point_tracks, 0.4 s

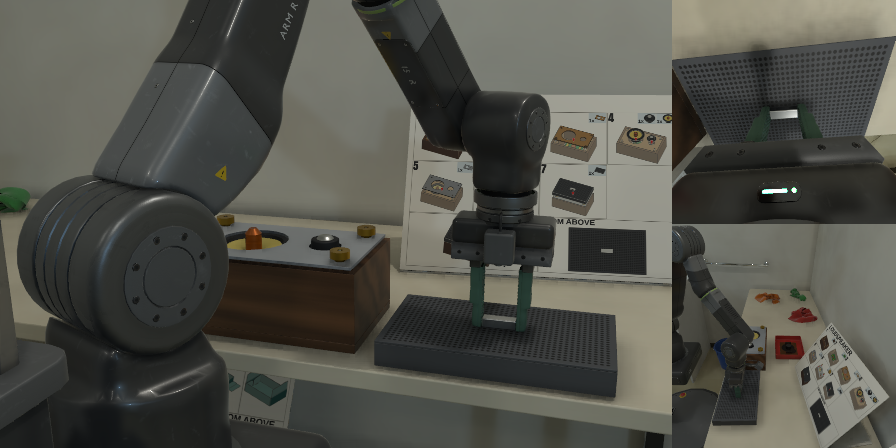R 192 109 875, 1 97 26, 94 8 -32, 39. Base. Camera 381, -1 -97 -26
0: (503.4, 216.8, 0.845)
1: (473.2, 313.0, 0.885)
2: (524.4, 318.8, 0.866)
base: (0.000, 0.000, 0.000)

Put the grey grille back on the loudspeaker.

0: (504.2, 149.8, 0.825)
1: (477.2, 251.3, 0.865)
2: (520.8, 255.3, 0.849)
